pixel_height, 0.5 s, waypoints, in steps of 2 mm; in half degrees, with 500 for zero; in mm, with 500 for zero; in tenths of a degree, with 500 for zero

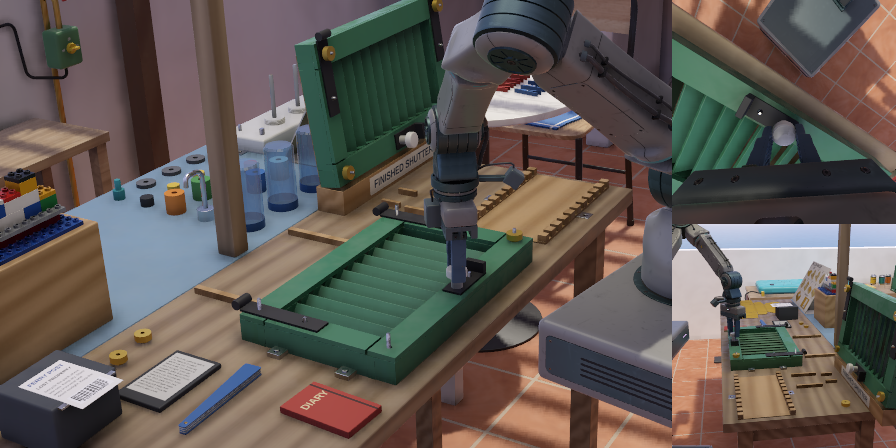R 136 749 1520, 0 100 0, 6 0 -100, 30. Base. Camera 1608, -2 40 92, 100 6 0

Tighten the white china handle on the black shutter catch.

R456268429500418499515 B500500500
